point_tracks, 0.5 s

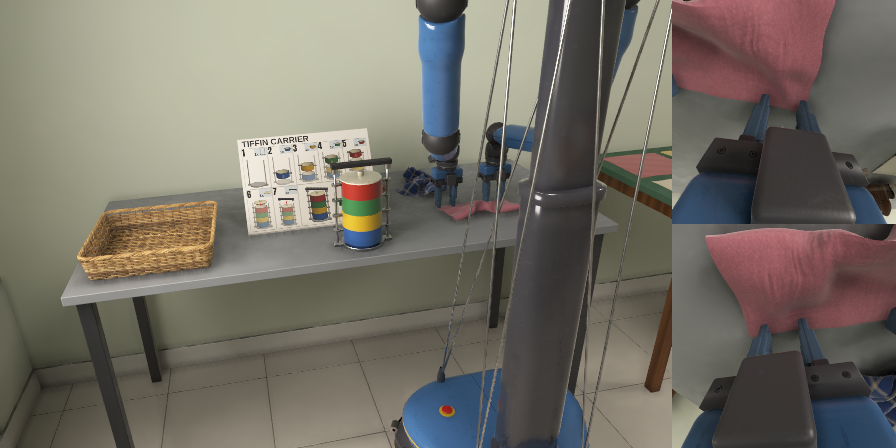R 533 -89 1826, 4 91 42, -98 12 -16, 40. L 368 -72 1806, 4 91 42, -98 12 -17, 40. Base. Camera 715, -4 -91 -42
0: (494.5, 163.3, 1.776)
1: (499.7, 196.0, 1.831)
2: (483.4, 197.9, 1.821)
10: (445.8, 167.8, 1.756)
11: (435.8, 202.7, 1.801)
12: (452.6, 200.7, 1.811)
base: (0.000, 0.000, 0.000)

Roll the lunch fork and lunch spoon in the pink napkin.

0: (493.2, 164.2, 1.776)
1: (497.2, 196.9, 1.830)
2: (483.7, 198.6, 1.822)
10: (447.0, 168.3, 1.758)
11: (437.9, 203.1, 1.803)
12: (452.7, 201.3, 1.812)
